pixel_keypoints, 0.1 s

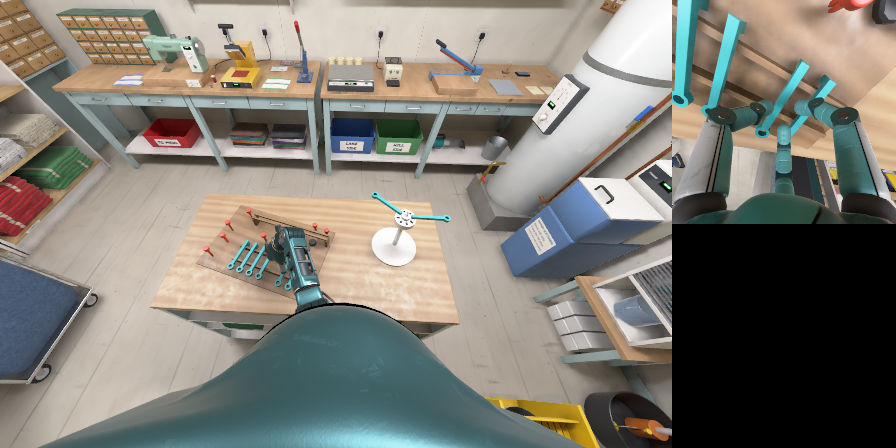R -202 157 892, 0 58 81, 94 27 -19, 30, tips 0 -23 153, 20 12 152, -20 11 152. Base. Head 3 55. Camera 1690, 0 -58 -82

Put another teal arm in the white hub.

R443536508i501500500m500500500 B500500500 E501500
